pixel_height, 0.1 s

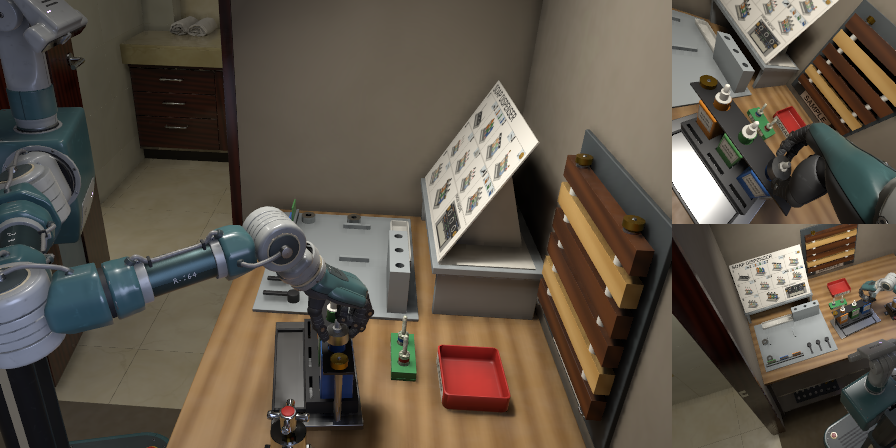R 16 595 759, 0 100 0, 92 0 40, 28, tips 14 26 124, 24 69 125, 7 69 125, -10 43 56, -22 41 51. Base. Camera 750, 1 47 88, 100 -2 0

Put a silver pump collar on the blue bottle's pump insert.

R335330153500545500485t505522493i498488496m500490497r500499500l500500500 B500500500
